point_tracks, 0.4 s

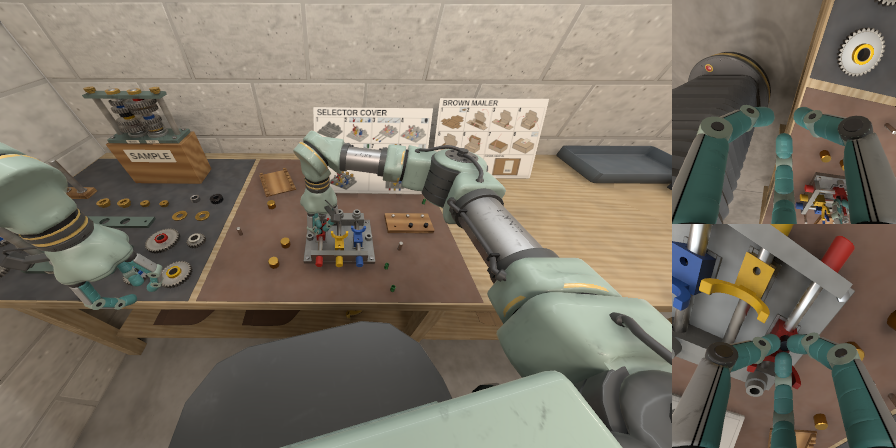R -45 10 661, 0 69 73, -100 0 0, 9, tips 0 -13 146, 10 6 146, -12 6 146. L -368 119 418, 0 69 73, -67 -53 51, 23, tips 0 20 147, 17 -10 146, -17 -10 146. Base. Head -12 46. Camera 1376, 0 -69 -72
0: (317.4, 194.6, 0.573)
1: (324.7, 226.3, 0.661)
2: (314.7, 226.3, 0.661)
3: (0.000, -0.013, 0.146)
4: (0.010, 0.006, 0.146)
5: (-0.012, 0.006, 0.146)
10: (85.3, 247.5, 0.330)
11: (135.0, 279.0, 0.429)
12: (140.2, 294.9, 0.406)
13: (0.000, 0.020, 0.147)
14: (0.017, -0.010, 0.146)
15: (-0.017, -0.010, 0.146)
base: (0.000, 0.000, 0.000)
head: (-0.215, 0.806)

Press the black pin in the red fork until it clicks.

0: (317.1, 190.8, 0.566)
1: (327.1, 223.4, 0.653)
2: (311.9, 223.4, 0.653)
3: (0.000, -0.020, 0.146)
4: (0.017, 0.010, 0.146)
5: (-0.020, 0.012, 0.147)
10: (85.5, 247.5, 0.331)
11: (135.1, 279.0, 0.429)
12: (140.3, 294.8, 0.407)
14: (0.017, -0.010, 0.147)
15: (-0.018, -0.010, 0.146)
